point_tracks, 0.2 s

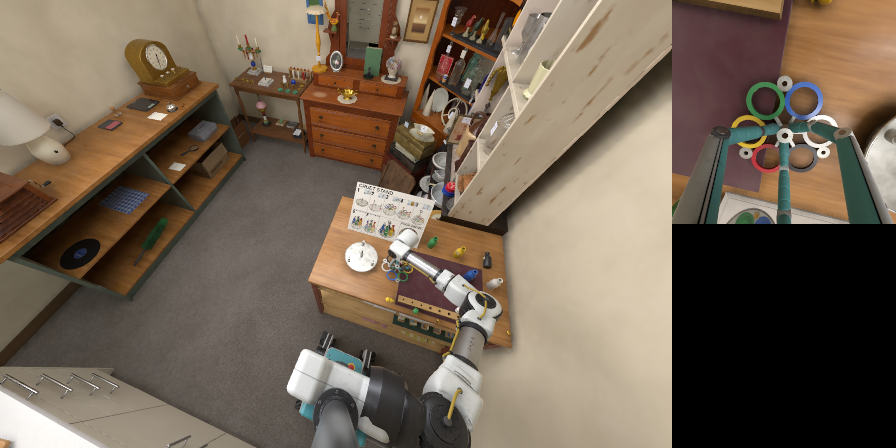R 336 235 1222, 8 56 82, -79 -47 39, 17, tips 0 -13 198, 13 8 199, -14 8 199. Base. Camera 1971, 0 -55 -84
0: (400.1, 256.3, 1.124)
1: (399.6, 267.9, 1.215)
2: (393.4, 264.2, 1.230)
3: (0.000, -0.013, 0.198)
4: (0.013, 0.008, 0.199)
5: (-0.014, 0.008, 0.199)
base: (0.000, 0.000, 0.000)

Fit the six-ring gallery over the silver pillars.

0: (401.2, 252.7, 1.092)
1: (401.2, 265.0, 1.183)
2: (393.5, 261.0, 1.199)
3: (0.000, 0.011, 0.188)
4: (-0.019, -0.011, 0.182)
5: (0.020, -0.011, 0.182)
